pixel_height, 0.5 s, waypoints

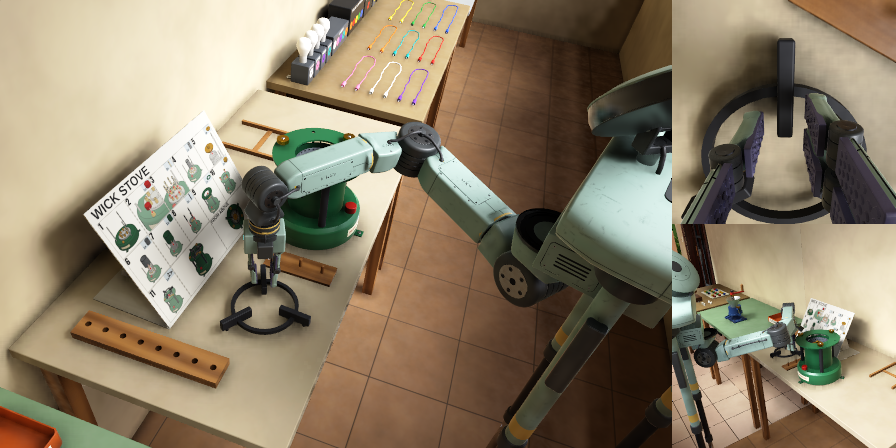R -70 899 804, 0 100 0, 99 0 15, 28. Base. Camera 959, 7 67 74, 99 -10 0

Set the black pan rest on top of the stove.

R263280041500499500500 B500500500
